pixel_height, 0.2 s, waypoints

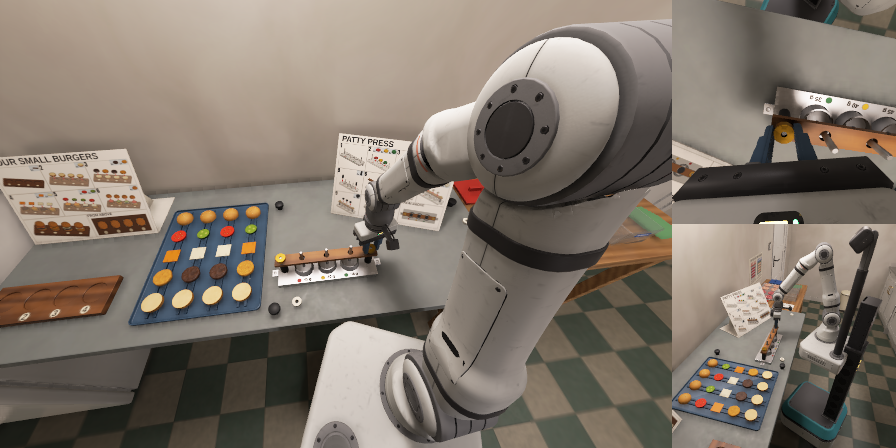R 108 586 373, 0 100 1, -93 0 -38, 27. Base. Head 15 52. Camera 684, 0 78 62, 100 0 0

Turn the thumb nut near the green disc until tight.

R370247099500503500510 B500500500
